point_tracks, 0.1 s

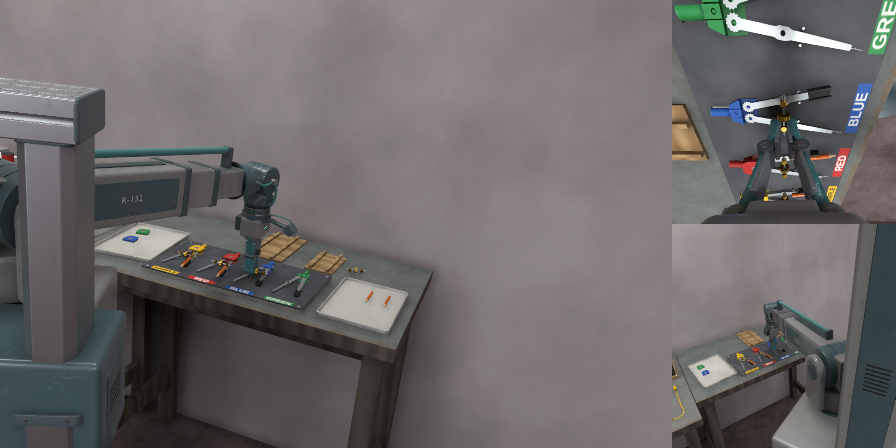R -209 104 1430, -14 93 33, -29 28 -92, 6. Base. Camera 607, 13 -94 -31
0: (254.9, 219.7, 1.390)
1: (252.6, 263.2, 1.442)
2: (248.2, 266.9, 1.418)
base: (0.000, 0.000, 0.000)

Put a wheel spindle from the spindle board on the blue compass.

0: (254.8, 220.8, 1.391)
1: (252.3, 264.5, 1.442)
2: (248.3, 267.8, 1.420)
